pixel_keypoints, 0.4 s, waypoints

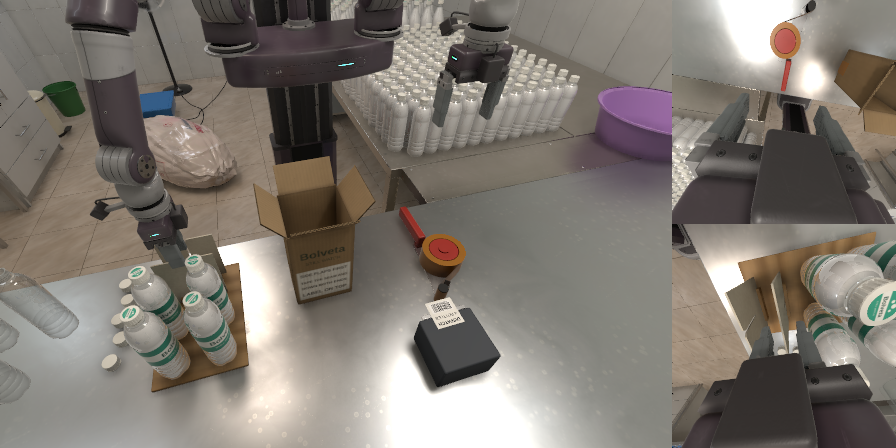R -328 62 673, 1 70 71, 28 68 -68, 35. L 246 -213 630, 1 70 71, -96 21 -19, 94. Base. Camera 690, -1 -71 -71

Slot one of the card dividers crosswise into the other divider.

R325496536348542530346571531 L644235500 B500500500
